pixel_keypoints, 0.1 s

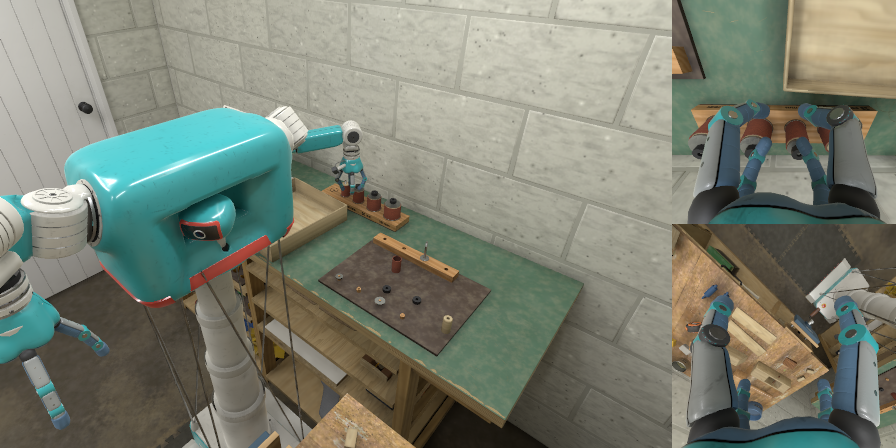R -365 194 507, -4 86 51, 68 -35 64, 126, tips 0 -73 123, 72 0 123, 0 72 123, -72 0 123. L 56 -136 1521, 1 81 58, -100 5 -4, 46, tips 0 30 123, 30 0 123, 0 -30 123, -30 0 123. Base. Camera 901, -1 -82 -58

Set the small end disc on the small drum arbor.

R169624500137791500267684500 L517410471506456472527454472t500500500i499500500m500499500r500500500 B500500500
